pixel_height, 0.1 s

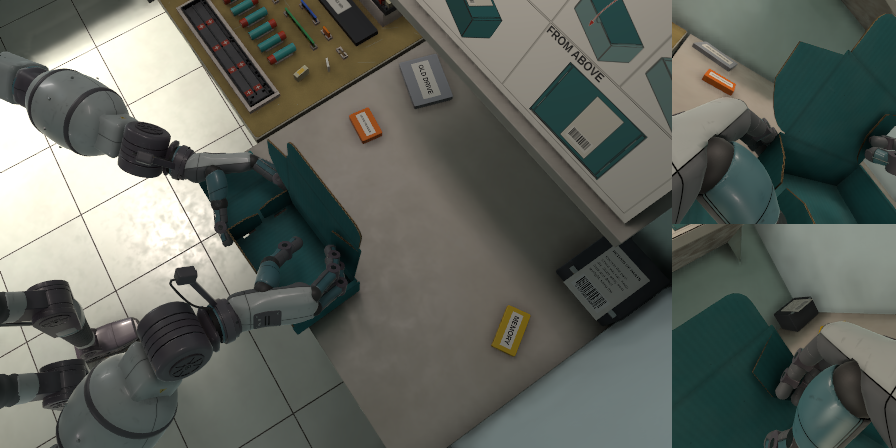R -89 805 237, 30 50 82, 94 1 -34, 39, tips 21 27 153, 30 85 154, 6 88 154. L -189 890 335, 53 36 -77, -82 1 -57, 119, tips 24 22 148, 29 -134 152, 5 -127 155. Base. Camera 934, -6 94 33, 100 6 0

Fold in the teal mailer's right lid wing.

R309255130500500500501t500500500i500500500m500500500 L263215043501501500498t496472505i500533507m500513501 B500500500
